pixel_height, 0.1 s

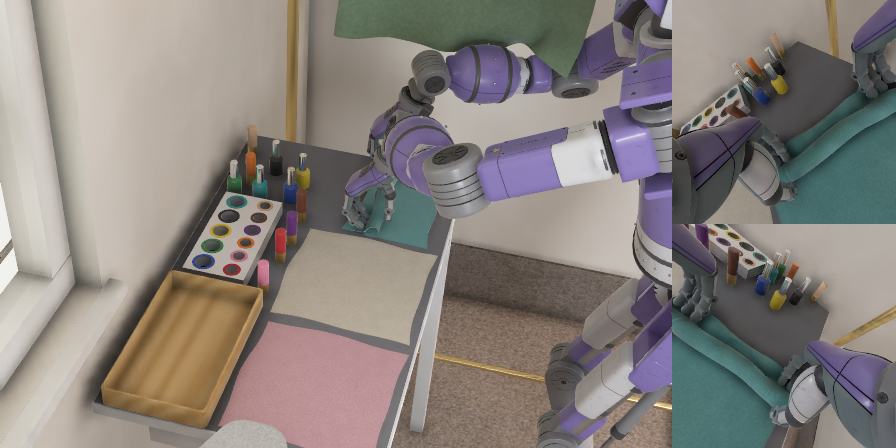R 177 1259 1757, 25 97 -5, -94 26 21, 32, tips 15 24 125, 21 71 125, 4 70 126, -13 70 121. L 130 1259 1579, 25 97 -7, 93 -26 -28, 31, tips 15 -24 124, 21 -70 125, 3 -70 125, -12 -71 122. Base. Camera 1281, 3 63 78, 100 -4 0

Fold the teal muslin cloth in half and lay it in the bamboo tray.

R393164019501501506520t500488500i499515500m500512500r500511500 L373215019502500506525t500513500i500482499m501484499r500487500 B500500500
